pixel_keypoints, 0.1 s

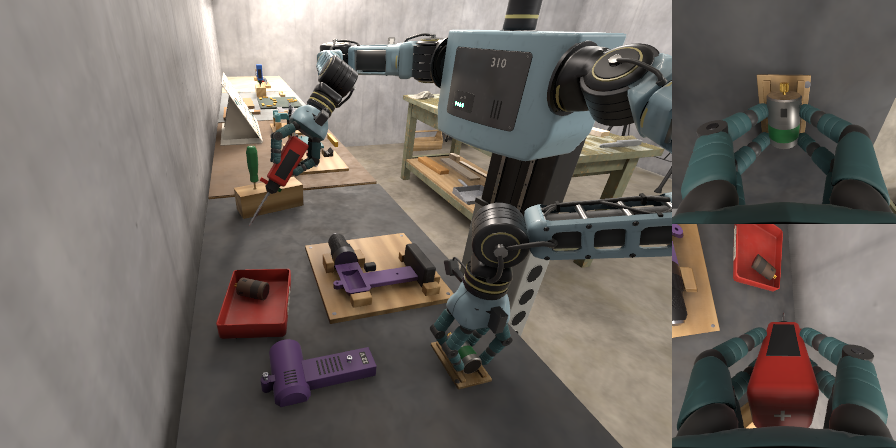R -110 -133 774, -52 85 3, -79 -47 -39, 33, tips 19 -25 130, 19 24 130, -19 24 130, -19 -27 130. L 209 205 566, -1 87 50, 97 -11 23, 28, tips 19 22 129, 19 -22 130, -19 -22 130, -19 22 130. Base. Camera 489, 1 -87 -49

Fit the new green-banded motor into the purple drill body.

R477339499456415496442401503t499526489i500461479m500461479r500540480 L647587480638672479620677485t500475490i500539479m500540478r500461478
